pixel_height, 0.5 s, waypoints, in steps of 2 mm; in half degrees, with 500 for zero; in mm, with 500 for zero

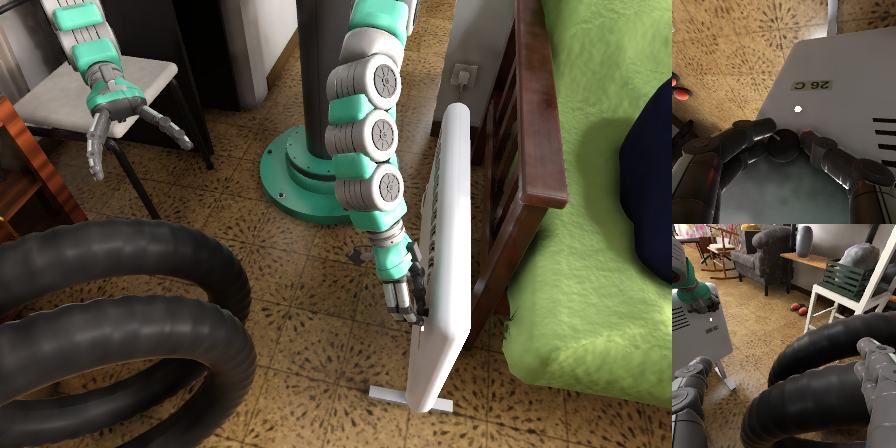R -328 498 566, 48 38 -79, -83 -11 -55, 126, tips 0 -75 146, 12 74 147, -12 74 147. L 136 688 380, 37 84 -41, 44 23 87, 23, tips 0 22 146, 12 -15 145, -12 -22 147. Camera 1220, 0 77 64, 100 0 0

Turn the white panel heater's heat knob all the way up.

R141154361 L412307266500500500508t500505500i500494500m500495500
